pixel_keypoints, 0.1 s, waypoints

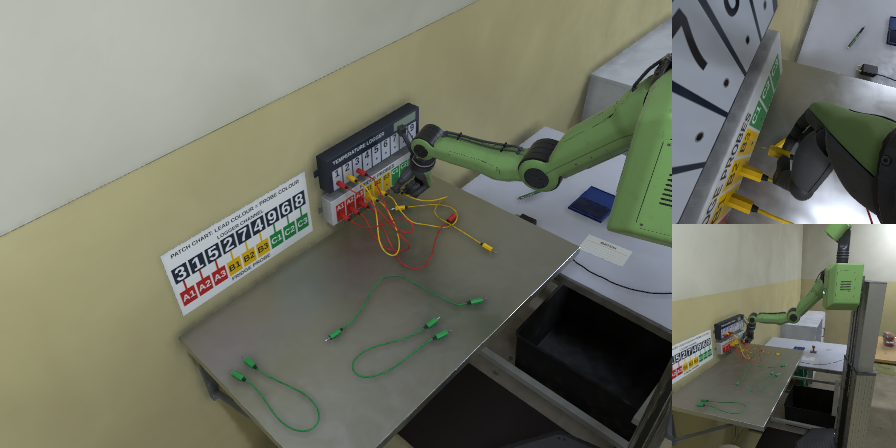R 170 -80 1556, -59 65 47, 65 3 76, 1, tips 18 35 106, 18 57 108, 7 46 62, -10 44 55. Base. Camera 1030, -8 -76 -65

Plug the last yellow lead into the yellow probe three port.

R589409500559455502562456498t501511495i503489493m500500499r499500499 B500500500
